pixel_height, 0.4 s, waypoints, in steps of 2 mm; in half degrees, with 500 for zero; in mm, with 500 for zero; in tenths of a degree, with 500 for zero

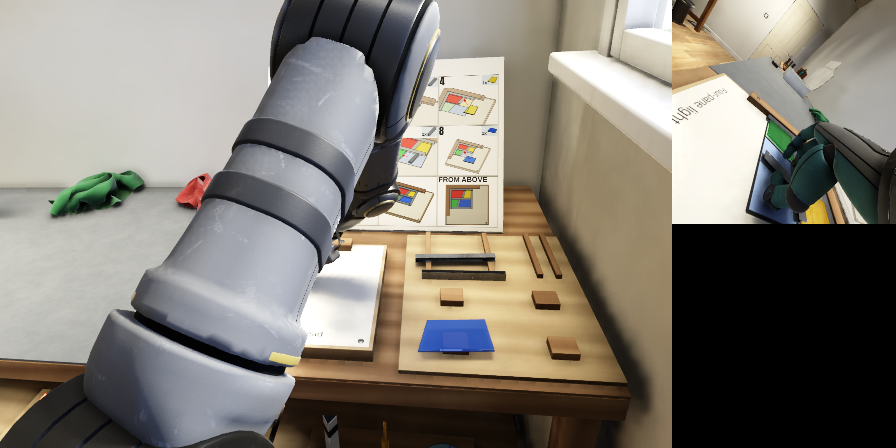R -116 388 621, -21 97 10, -89 -23 40, 12, tips 15 22 90, 14 57 92, 5 37 62. Base. Camera 1269, -3 44 90, 100 7 0

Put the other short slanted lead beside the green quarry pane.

R249276441502500503501t500500500i500500500m500500500 B500500500
